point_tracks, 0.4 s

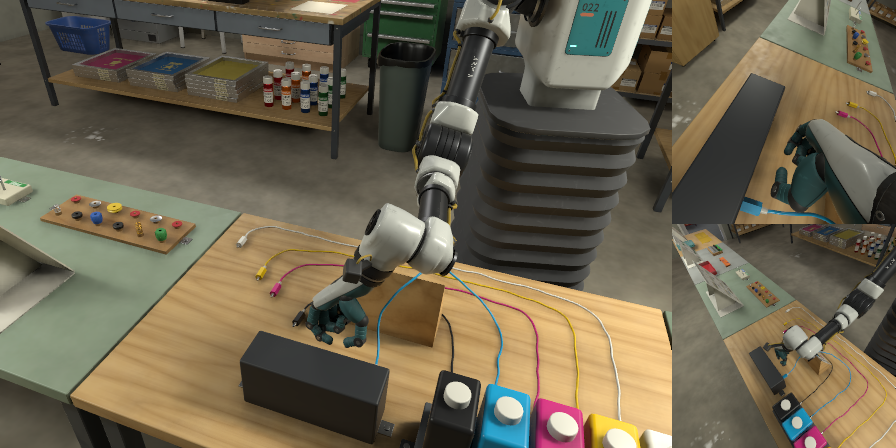R 6 203 825, 10 97 23, -87 -3 50, 10, tips 17 29 106, 17 65 108, 6 43 74, -10 40 66, -21 39 60. Base. Camera 703, 3 -82 -56
0: (331.2, 277.3, 0.798)
1: (346.7, 347.1, 0.818)
2: (331.0, 344.5, 0.833)
3: (0.017, 0.029, 0.106)
4: (0.017, 0.065, 0.108)
5: (0.006, 0.043, 0.074)
6: (-0.010, 0.040, 0.066)
7: (-0.021, 0.039, 0.060)
base: (0.000, 0.000, 0.000)

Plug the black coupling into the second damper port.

0: (285.2, 256.2, 0.839)
1: (299.7, 323.0, 0.862)
2: (285.0, 320.6, 0.876)
base: (0.000, 0.000, 0.001)
